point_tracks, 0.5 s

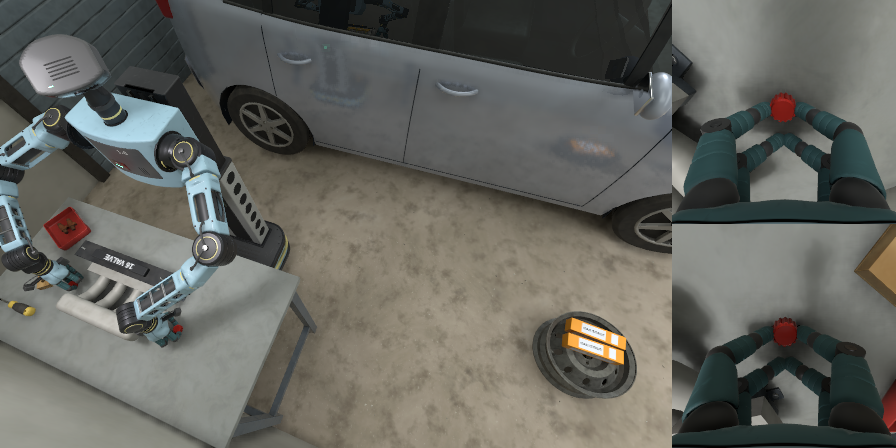R -962 209 1221, 7 47 88, -76 -55 35, 20, tips 18 -17 130, 19 19 131, -19 7 127, -19 -5 126. L -553 362 1110, 6 47 88, 49 75 -44, 20, tips 19 17 130, 19 -19 130, -19 -6 126, -19 6 126. Base. Camera 1950, -6 -47 -88
0: (47.6, 268.3, 1.116)
1: (77.3, 282.8, 1.214)
2: (72.1, 276.3, 1.228)
3: (0.018, -0.017, 0.130)
4: (0.019, 0.019, 0.131)
5: (-0.019, 0.007, 0.127)
6: (-0.019, -0.005, 0.126)
10: (150.6, 323.7, 1.004)
11: (172.1, 336.2, 1.101)
12: (168.9, 325.5, 1.119)
13: (0.019, 0.017, 0.130)
14: (0.019, -0.019, 0.130)
15: (-0.019, -0.006, 0.126)
16: (-0.019, 0.006, 0.126)
base: (0.000, 0.000, 0.000)

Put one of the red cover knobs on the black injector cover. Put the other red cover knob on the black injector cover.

0: (40.9, 265.5, 1.093)
1: (71.4, 278.8, 1.195)
2: (67.0, 275.5, 1.202)
3: (0.018, 0.000, 0.124)
4: (0.019, -0.007, 0.119)
5: (-0.019, -0.004, 0.121)
6: (-0.019, 0.006, 0.121)
10: (148.3, 322.8, 0.994)
11: (169.7, 333.5, 1.094)
12: (167.4, 326.7, 1.105)
13: (0.019, 0.001, 0.124)
14: (0.019, 0.006, 0.119)
15: (-0.019, 0.004, 0.121)
16: (-0.019, -0.004, 0.121)
